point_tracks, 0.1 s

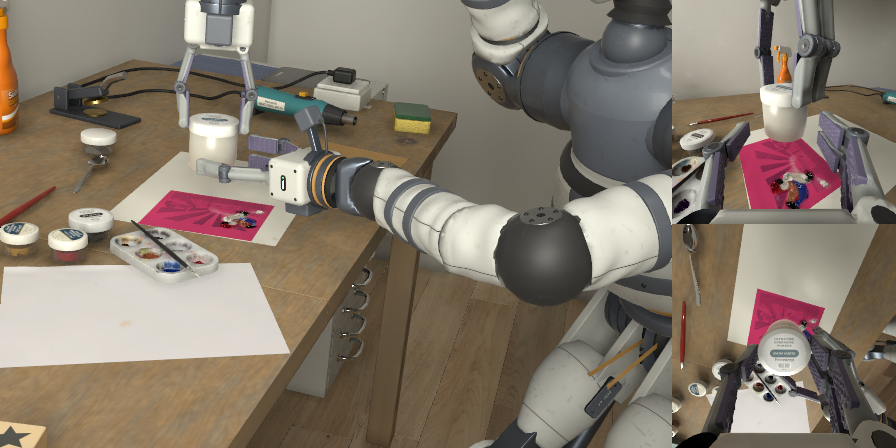R -155 -139 1231, -10 93 37, 99 5 13, 63. L -132 -82 1230, -80 -20 57, 60 -25 76, 85. Camera 478, 10 -92 -37
0: (218.6, 20.5, 1.188)
1: (180.8, 112.2, 1.226)
2: (246.1, 116.6, 1.237)
10: (304.7, 174.5, 1.161)
11: (258.7, 151.1, 1.269)
12: (202.6, 167.2, 1.190)

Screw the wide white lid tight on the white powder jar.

0: (218.7, 20.6, 1.187)
1: (184.8, 112.6, 1.227)
2: (242.3, 116.5, 1.236)
10: (299.2, 173.6, 1.167)
11: (253.9, 150.4, 1.275)
12: (197.8, 166.3, 1.196)
